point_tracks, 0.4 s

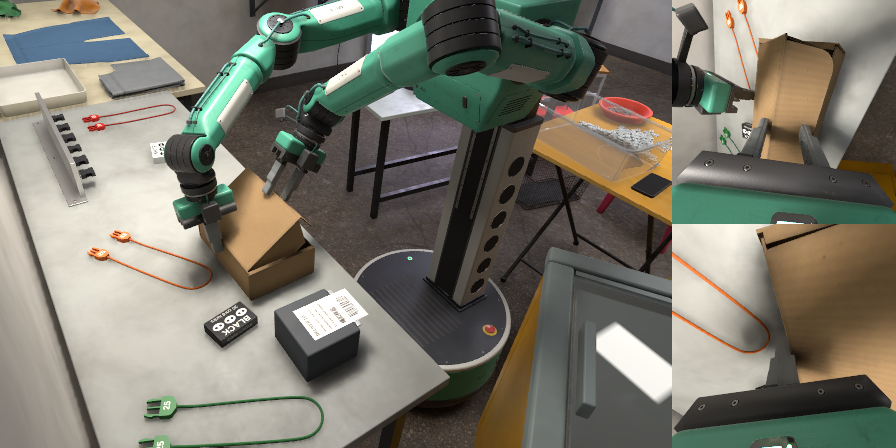R -250 46 1020, 12 86 50, 84 -36 41, 0. L -126 -70 1046, -50 84 22, 63 18 76, 44. Base. Camera 744, 5 -79 -62
0: (201.1, 194.3, 0.960)
1: (211.5, 246.8, 1.016)
2: (220.4, 243.2, 1.024)
10: (303.7, 141.8, 1.020)
11: (286.8, 193.9, 1.071)
12: (265.4, 186.9, 1.022)
base: (0.000, 0.000, 0.000)

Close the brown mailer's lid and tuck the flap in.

0: (201.2, 194.5, 0.960)
1: (211.8, 246.9, 1.017)
2: (220.7, 243.3, 1.025)
10: (309.4, 155.4, 1.050)
11: (283.9, 204.6, 1.082)
12: (266.0, 193.1, 1.032)
